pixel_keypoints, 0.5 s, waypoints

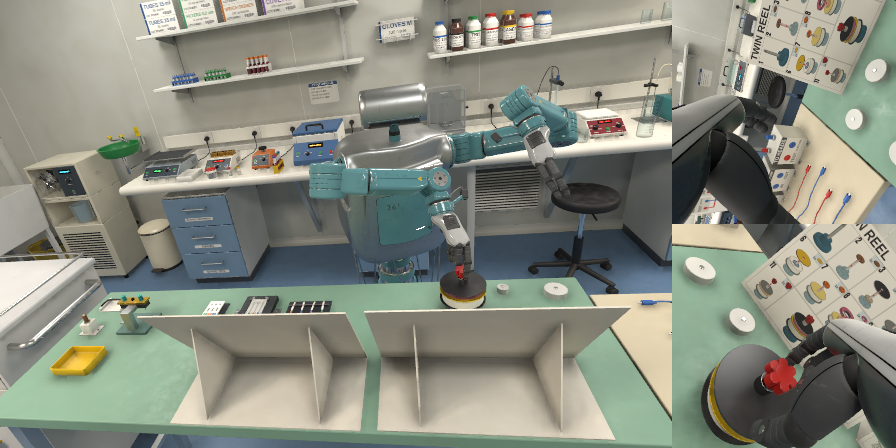R 316 106 1024, 14 89 44, 16 42 -89, 41, tips 15 11 124, 17 91 125, 6 44 74. L 536 -98 962, 58 78 25, 26 -46 85, 96, tips 16 26 115, 22 -120 115, 4 -120 117. Base. Camera 715, -14 -89 -44

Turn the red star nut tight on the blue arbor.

R612493521610547513617560527t500499500i496489500m500500499 L694378501712426501722452501t500500500i500500500m500500500
